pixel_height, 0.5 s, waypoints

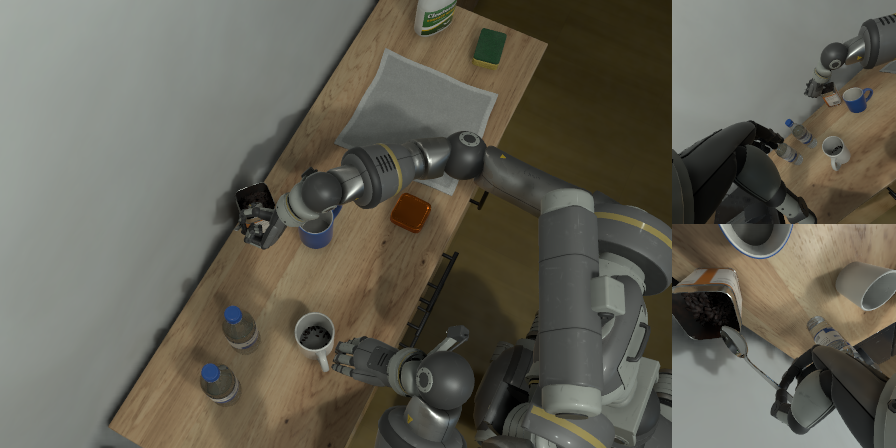R -188 1261 523, -97 17 18, 3 81 -58, 0, tips 15 32 91, 17 42 91, 6 38 53, -9 36 47, -18 35 43. L 61 1080 217, 0 100 0, 88 0 -47, 81, tips 13 10 103, 18 -89 104, 3 -90 105, -11 -90 102, -24 -88 86. Camera 1470, 0 92 38, 100 0 0

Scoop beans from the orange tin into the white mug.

R230215193506509498501t501511494i502489492m500500500r500499500l500500500 L373362390
